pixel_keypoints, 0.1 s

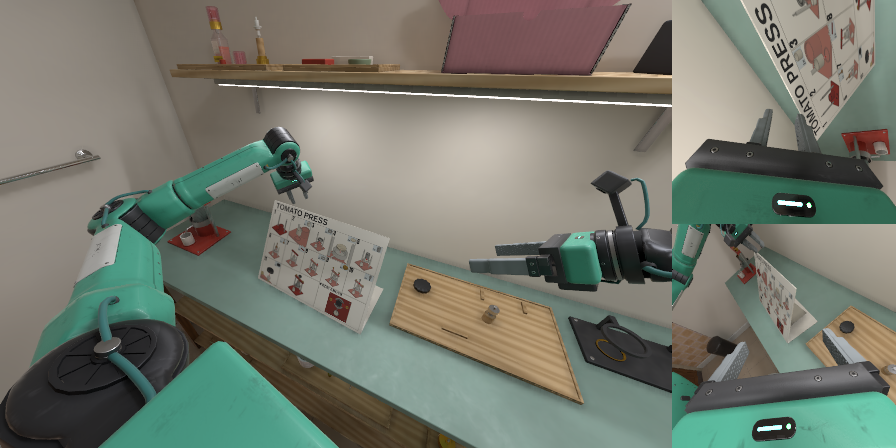R 269 57 385, -59 14 79, 78 -13 61, 110. L -121 -87 731, 6 49 87, -91 39 -16, 34. Base. Camera 656, 0 -81 -58

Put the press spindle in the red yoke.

R761545500 L454421500 B518438500
